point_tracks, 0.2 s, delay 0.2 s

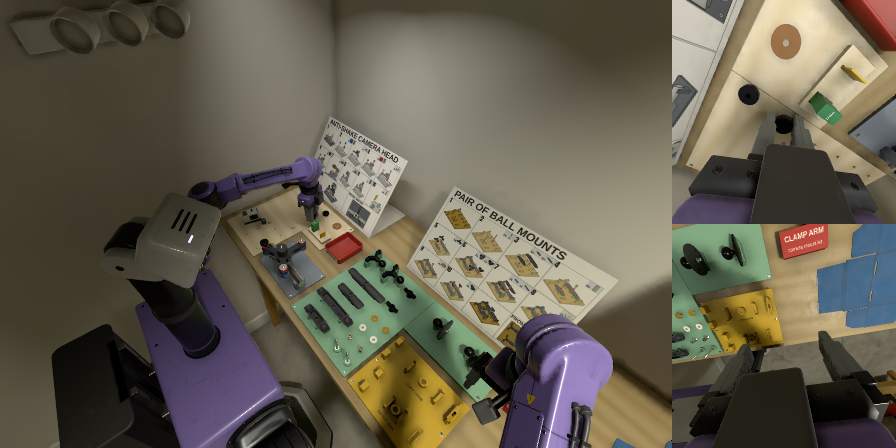R 272 305 514, 2 71 70, 61 55 -57, 94. L -88 -30 1150, 3 71 70, -45 63 -63, 25. Base. Camera 811, -2 -71 -70
0: (528.0, 380.1, 0.430)
1: (468.5, 377.1, 0.547)
2: (531.0, 437.9, 0.481)
10: (308.7, 189.6, 1.066)
11: (308.4, 218.6, 1.136)
12: (314.4, 211.2, 1.164)
base: (0.000, 0.000, 0.000)

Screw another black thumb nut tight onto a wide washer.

0: (528.0, 380.6, 0.430)
1: (468.5, 377.5, 0.546)
2: (531.1, 438.3, 0.481)
10: (301.3, 186.3, 0.972)
11: (302.7, 218.1, 1.042)
12: (306.5, 210.5, 1.069)
